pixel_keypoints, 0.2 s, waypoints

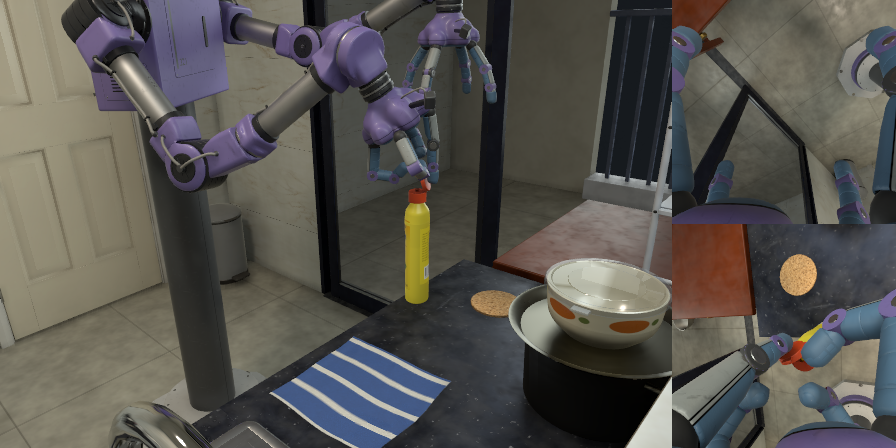R 177 -91 1030, 55 78 31, -83 44 34, 15, tips 0 0 179, 34 0 132, 0 34 132, -34 0 132. L 263 -309 1296, 5 93 37, -60 32 -73, 195, tips 0 110 179, 110 0 179, 0 -110 179, -110 0 179. Camera 1320, -5 -93 -37

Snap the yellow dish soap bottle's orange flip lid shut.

R553346503594419501577429507t500500500i500500500m500500501r500500500 L610225500587315500628295500
